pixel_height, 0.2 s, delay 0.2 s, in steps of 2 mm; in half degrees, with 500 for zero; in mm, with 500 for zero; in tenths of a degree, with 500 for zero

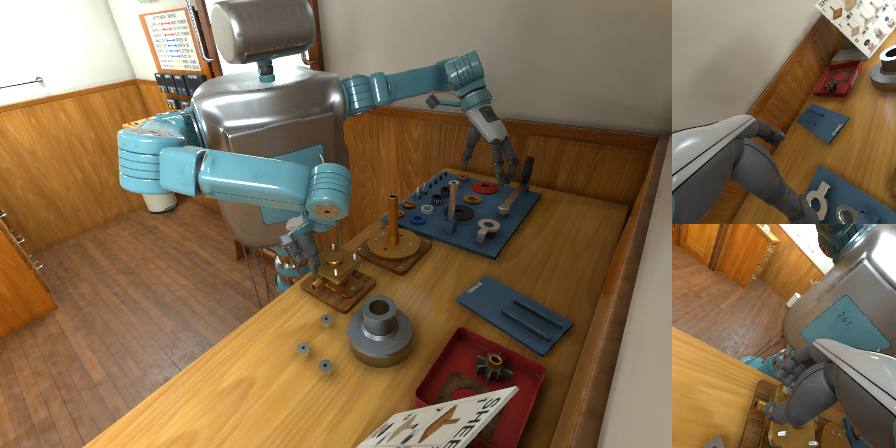R -99 436 552, 1 100 0, -54 0 84, 34, tips 15 22 124, 24 71 125, 6 71 125. L 301 345 720, 0 100 0, -44 0 90, 96, tips 15 12 123, 24 -106 124, 6 -106 125. Base. Camera 1397, -5 54 84, 100 9 0

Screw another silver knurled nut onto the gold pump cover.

R301298466499408500501t500500500i500500500m500500500 L482169526t500500500i500501500m500500500 B500500500
